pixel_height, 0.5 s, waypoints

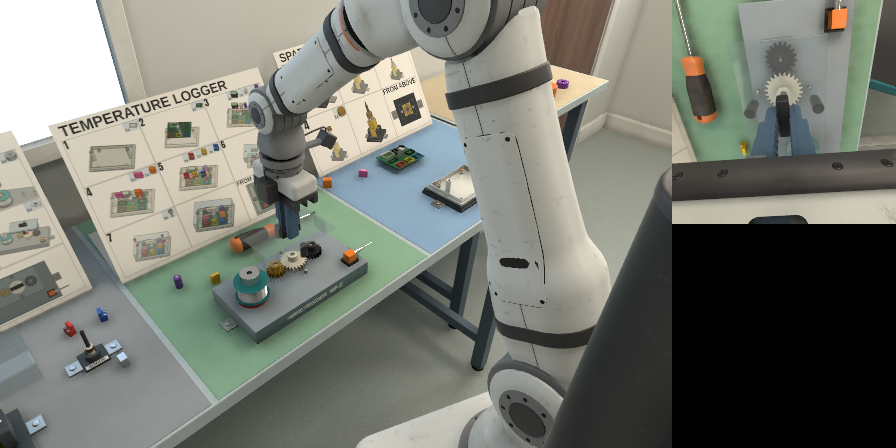R -89 531 689, 0 100 1, 68 0 -74, 11. Camera 644, -1 60 80, 100 1 0

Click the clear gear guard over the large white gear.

R289240083500501500489
